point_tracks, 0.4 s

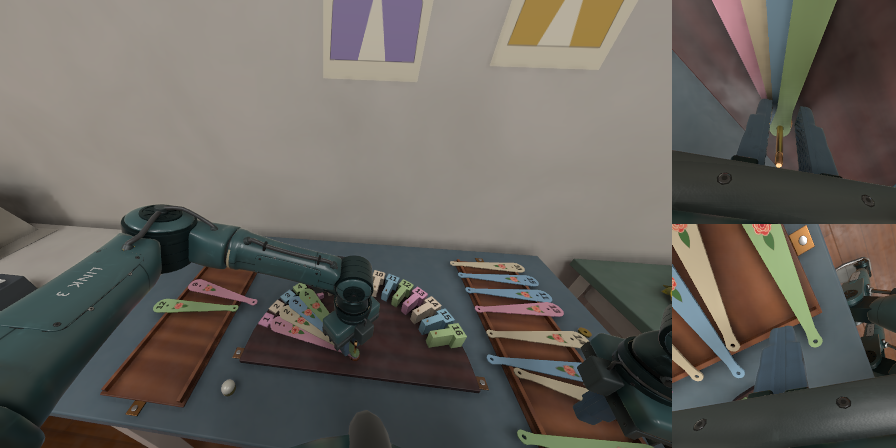R 383 288 342, 1 83 56, -36 52 -77, 0. L 31 265 494, 0 83 56, 78 -35 51, 23. Base. Camera 533, 0 -83 -56
0: (646.9, 376.5, 0.275)
1: (583.0, 404.2, 0.349)
2: (589.6, 419.6, 0.334)
10: (351.3, 309.7, 0.427)
11: (356.4, 337.2, 0.505)
12: (341.8, 349.3, 0.483)
base: (0.000, 0.000, 0.000)

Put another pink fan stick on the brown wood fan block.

10: (351.3, 303.9, 0.418)
11: (356.5, 332.8, 0.496)
12: (341.7, 344.9, 0.474)
